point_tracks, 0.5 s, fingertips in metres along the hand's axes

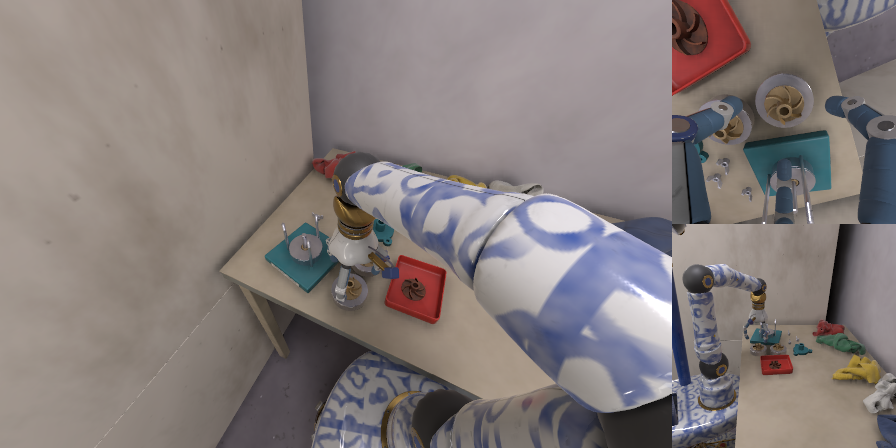R 32 107 531, 0 67 74, -99 12 -11, 92, tips 0 -54 146, 47 27 147, -47 27 147. Base. Camera 553, 0 -68 -73
0: (353.0, 237.2, 0.442)
1: (375.0, 268.7, 0.537)
2: (324.1, 276.1, 0.524)
3 thumb: (0.000, -0.054, 0.146)
4 index: (0.047, 0.027, 0.147)
5 middle: (-0.047, 0.027, 0.147)
base: (0.000, 0.000, 0.000)

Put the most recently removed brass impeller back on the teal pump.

0: (352.7, 239.1, 0.446)
1: (369.8, 270.7, 0.540)
2: (329.2, 276.7, 0.530)
3 thumb: (0.000, -0.042, 0.146)
4 index: (0.036, 0.021, 0.147)
5 middle: (-0.037, 0.021, 0.147)
